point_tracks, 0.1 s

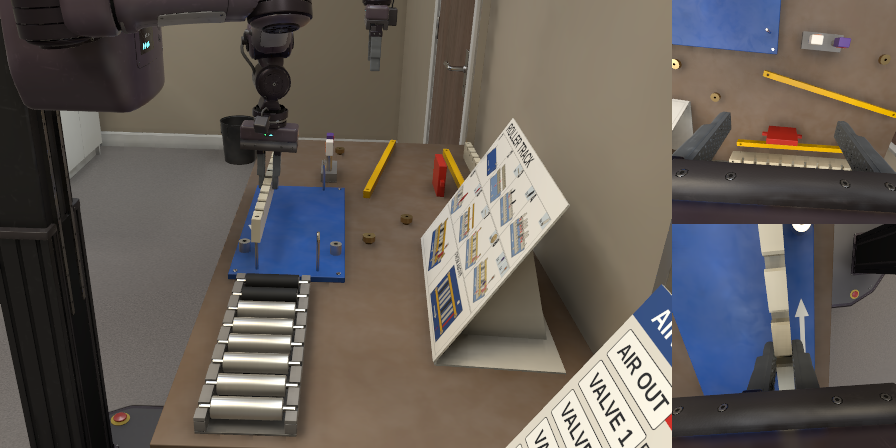R -137 -85 1330, -7 91 41, -100 -7 -2, 16. L 85 -367 1466, -3 91 42, 1 -41 91, 110. Base. Camera 573, 3 -91 -42
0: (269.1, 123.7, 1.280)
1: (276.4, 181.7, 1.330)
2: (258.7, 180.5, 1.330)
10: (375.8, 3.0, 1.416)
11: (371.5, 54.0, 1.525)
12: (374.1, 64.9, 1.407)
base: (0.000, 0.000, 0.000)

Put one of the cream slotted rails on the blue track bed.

0: (266.6, 129.8, 1.284)
1: (272.0, 186.9, 1.334)
2: (262.2, 186.5, 1.334)
10: (375.8, 3.1, 1.416)
11: (371.6, 54.0, 1.525)
12: (374.2, 64.9, 1.407)
